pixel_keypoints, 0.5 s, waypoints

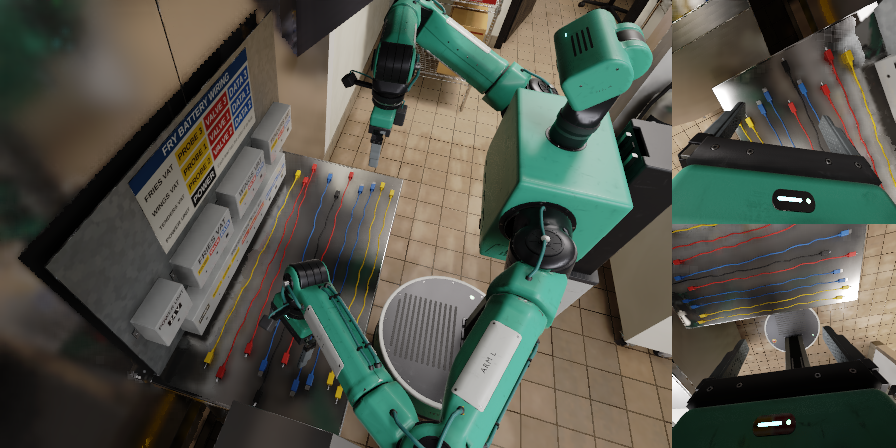R 102 -187 915, -5 60 79, 27 -76 59, 110. L -112 269 882, -26 77 59, -62 -60 51, 110. Base. Camera 1043, 5 -61 -79

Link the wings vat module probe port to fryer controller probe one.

R549317500536408500547356500 L448610517408642474446701492 B500500500
